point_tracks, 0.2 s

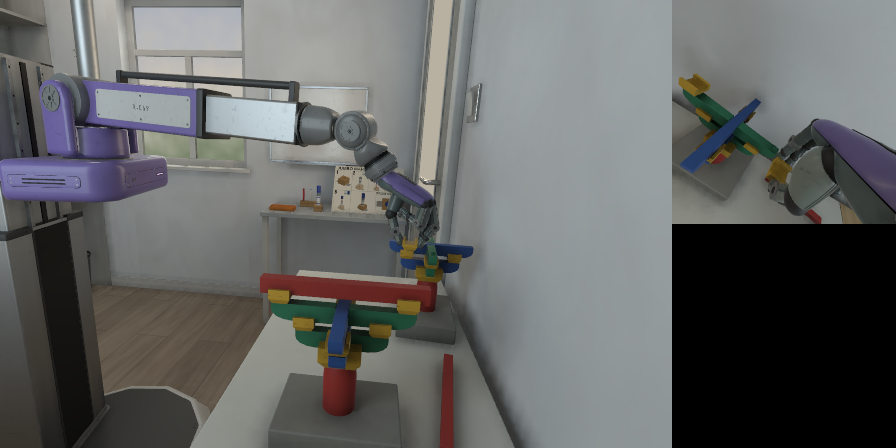R 144 29 699, -2 97 23, 97 7 -22, 23, tips 15 28 122, 24 66 123, 6 66 123, -8 28 64, -18 31 56. Base. Camera 1149, 4 -97 -23
0: (414.6, 175.3, 0.672)
1: (398.8, 237.2, 0.704)
2: (421.6, 239.0, 0.695)
3: (0.015, 0.028, 0.122)
4: (0.024, 0.066, 0.123)
5: (0.006, 0.066, 0.123)
6: (-0.008, 0.028, 0.064)
7: (-0.018, 0.031, 0.056)
base: (0.000, 0.000, 0.000)

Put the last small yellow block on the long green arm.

0: (433.6, 167.0, 0.673)
1: (421.3, 229.6, 0.703)
2: (436.5, 230.6, 0.697)
3: (0.017, 0.046, 0.116)
4: (0.022, 0.056, 0.121)
5: (0.005, 0.056, 0.120)
6: (-0.008, 0.029, 0.063)
7: (-0.017, 0.031, 0.058)
